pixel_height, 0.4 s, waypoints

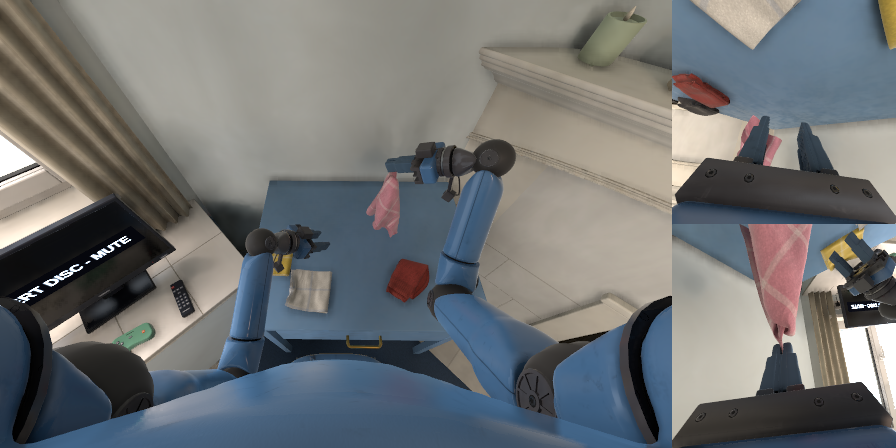R 144 446 481, -75 48 45, -50 3 -87, 2. L -49 685 396, 61 67 43, -57 0 82, 40. Base. Head 0 56. Camera 987, 0 83 56, 100 0 0

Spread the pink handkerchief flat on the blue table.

R390163546498501503498 L320239302500500500500
